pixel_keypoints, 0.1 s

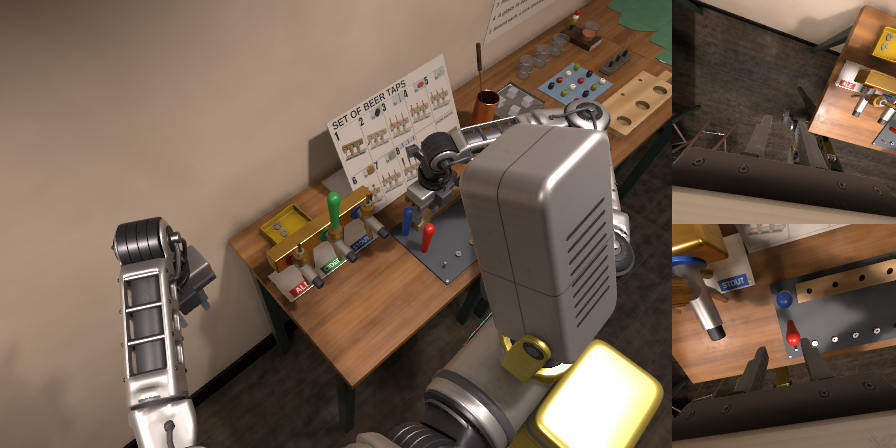R 210 -26 1086, 2 56 83, 76 -54 35, 46. L -237 143 758, 3 57 82, 72 -59 38, 34. Base. Camera 1052, -3 -57 -82

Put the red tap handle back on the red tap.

R601443519584501517602479517 L332577500
